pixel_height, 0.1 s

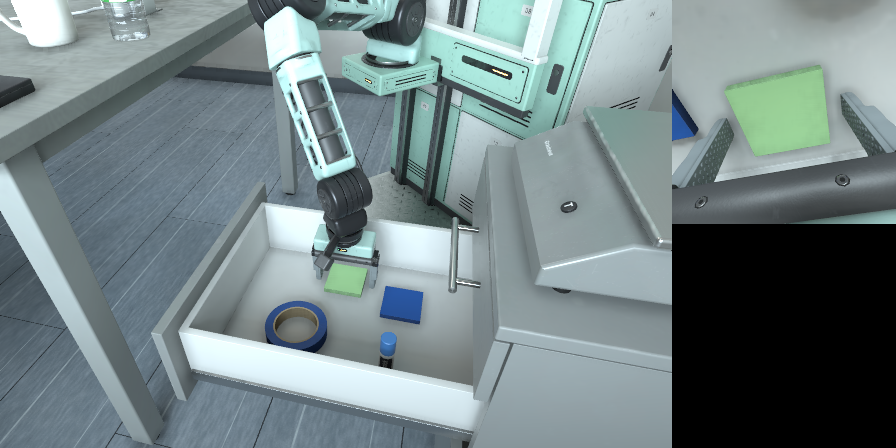R 20 642 648, 3 99 11, -97 0 23, 100. Camera 656, 0 61 79, 100 0 0

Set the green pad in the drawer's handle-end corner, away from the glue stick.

R345276014500500500472
